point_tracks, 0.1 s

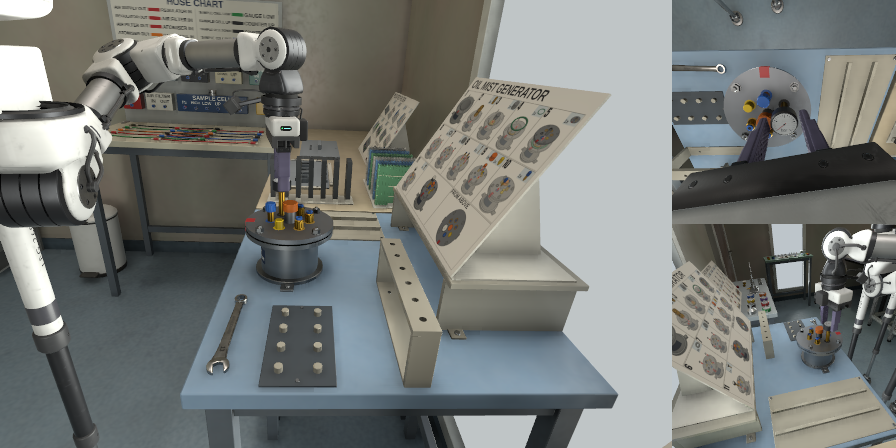R -102 -82 713, -5 91 40, -26 -40 88, 42. Camera 1237, 5 -92 -40
0: (280.6, 113.9, 0.665)
1: (283.1, 184.5, 0.686)
2: (278.8, 174.5, 0.740)

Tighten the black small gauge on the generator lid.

0: (280.8, 113.7, 0.665)
1: (290.8, 183.5, 0.693)
2: (271.6, 175.1, 0.733)
